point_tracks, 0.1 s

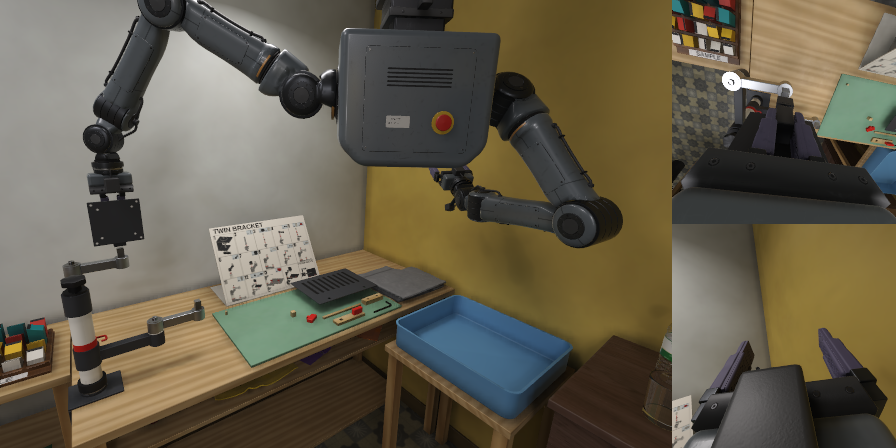R 389 -205 1209, -9 -62 78, 100 -6 7, 94. L -589 -13 913, -2 97 26, 80 -14 59, 24. Base. Camera 1394, 2 -97 -26
0: (457.6, 182.9, 1.115)
1: (429.2, 165.8, 1.204)
2: (460.5, 164.4, 1.213)
10: (108.3, 173.0, 0.883)
11: (124.3, 217.0, 0.926)
12: (105.2, 219.1, 0.900)
base: (0.000, 0.000, 0.000)

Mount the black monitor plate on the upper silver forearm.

0: (457.5, 182.8, 1.115)
1: (429.2, 165.7, 1.205)
2: (460.4, 164.3, 1.213)
10: (107.7, 173.3, 0.892)
11: (118.4, 217.4, 0.928)
12: (109.7, 218.3, 0.917)
